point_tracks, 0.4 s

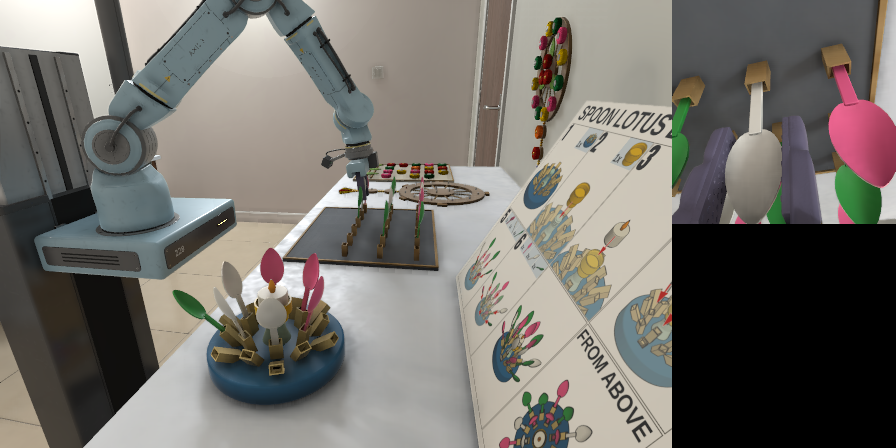R 73 -82 949, 17 94 30, 22 -33 92, 31. Camera 315, -4 -94 -33
0: (356.7, 143.0, 0.913)
1: (362.4, 193.2, 0.925)
2: (365.4, 188.1, 0.972)

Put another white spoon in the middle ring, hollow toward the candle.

0: (351.2, 117.8, 0.867)
1: (355.1, 171.1, 0.881)
2: (360.6, 166.8, 0.925)
